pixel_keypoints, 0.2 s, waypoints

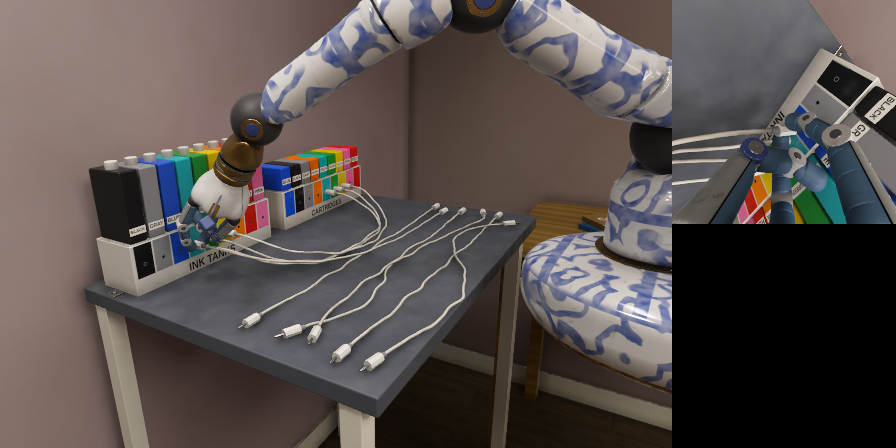R -228 31 824, -47 70 53, -72 -65 23, 19, tips 0 28 102, 12 3 148, -12 3 148. Base. Camera 352, -4 -95 -31

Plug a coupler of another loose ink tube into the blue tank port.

R383462515365544519356530516t500500500i488498495m512499495 B500500500
